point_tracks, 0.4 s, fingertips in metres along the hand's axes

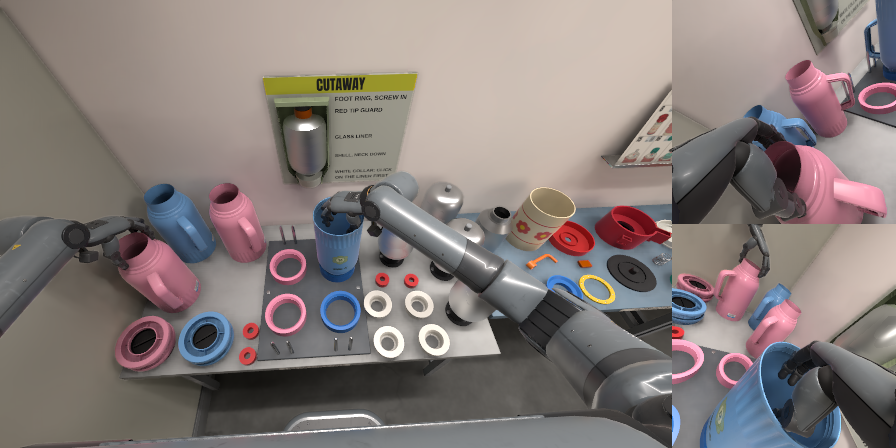R 10 4 773, -10 55 83, -88 -44 19, 45, tips 17 17 124, 26 78 125, 6 79 125, -16 81 121. L -500 64 713, 0 61 79, -21 77 -60, 75, tips 16 -3 124, 28 -92 125, 6 -96 125, -16 -89 121. Base. Camera 870, 0 -61 -79
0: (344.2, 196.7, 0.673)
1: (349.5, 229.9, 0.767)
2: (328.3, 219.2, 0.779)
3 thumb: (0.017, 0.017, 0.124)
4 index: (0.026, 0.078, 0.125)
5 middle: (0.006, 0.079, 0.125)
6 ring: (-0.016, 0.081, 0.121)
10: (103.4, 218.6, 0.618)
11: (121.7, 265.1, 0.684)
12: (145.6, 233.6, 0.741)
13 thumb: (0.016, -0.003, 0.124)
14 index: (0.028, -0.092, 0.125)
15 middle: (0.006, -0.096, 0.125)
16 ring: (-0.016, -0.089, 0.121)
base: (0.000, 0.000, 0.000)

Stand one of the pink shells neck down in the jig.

0: (342.9, 195.8, 0.673)
1: (348.1, 229.0, 0.766)
2: (327.4, 218.6, 0.778)
3 thumb: (0.016, 0.021, 0.124)
4 index: (0.026, 0.076, 0.125)
5 middle: (0.006, 0.077, 0.125)
6 ring: (-0.016, 0.078, 0.121)
10: (100.1, 216.1, 0.610)
11: (121.1, 260.6, 0.681)
12: (141.6, 234.0, 0.728)
13 thumb: (0.019, -0.045, 0.116)
14 index: (0.026, -0.067, 0.124)
15 middle: (0.006, -0.081, 0.124)
16 ring: (-0.016, -0.082, 0.121)
